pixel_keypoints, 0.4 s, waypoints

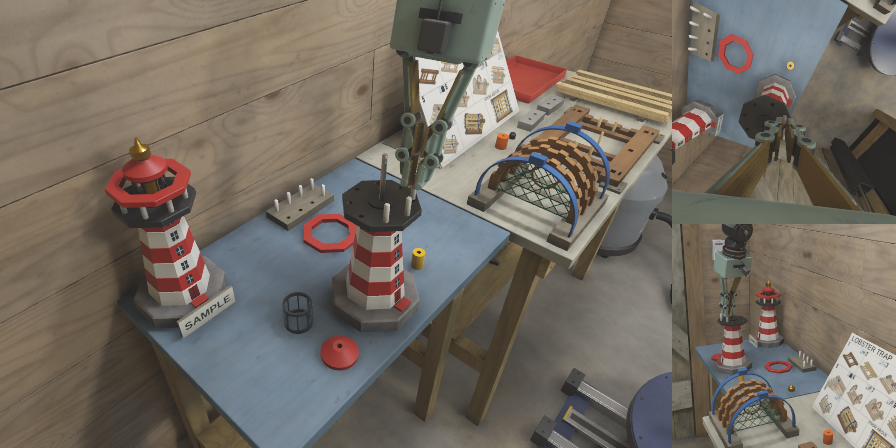R 117 -77 700, -12 89 44, 89 29 -34, 6. Camera 664, 0 -77 -64

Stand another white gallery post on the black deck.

R595306509571426507584430510
